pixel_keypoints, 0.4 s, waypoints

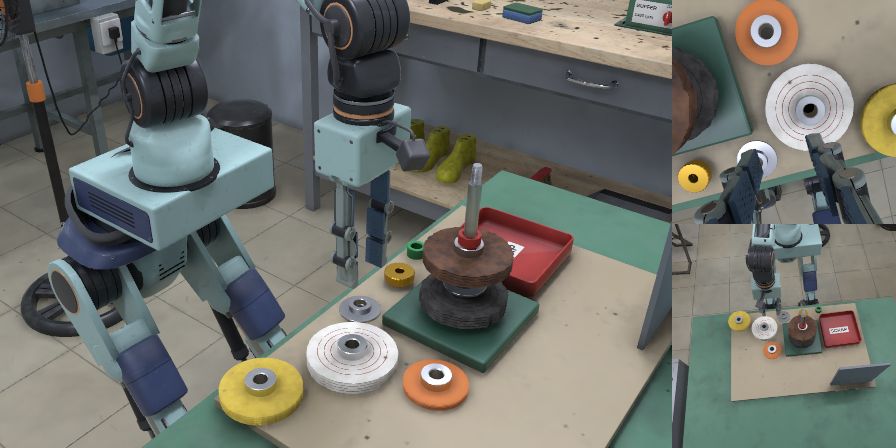R 30 40 867, 1 85 52, -63 41 -66, 43. Base. Camera 630, 0 -85 -53

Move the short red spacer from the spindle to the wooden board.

R611317541618440538590471540 B500500500
